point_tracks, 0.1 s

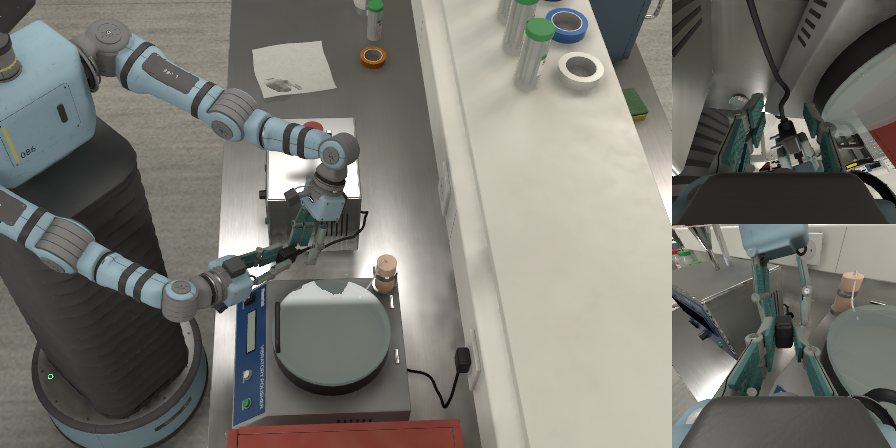R -117 72 1601, 72 -29 63, 63 66 -41, 23. L -61 49 1640, -29 81 51, 45 59 -68, 50. Camera 1505, 2 -60 -80
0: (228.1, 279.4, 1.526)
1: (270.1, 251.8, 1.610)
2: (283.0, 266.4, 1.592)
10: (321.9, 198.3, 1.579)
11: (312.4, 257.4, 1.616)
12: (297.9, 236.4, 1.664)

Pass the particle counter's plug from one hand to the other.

0: (227.2, 280.0, 1.524)
1: (272.7, 255.9, 1.603)
2: (278.8, 263.0, 1.595)
10: (321.3, 198.1, 1.579)
11: (312.2, 257.3, 1.616)
12: (297.7, 236.4, 1.664)
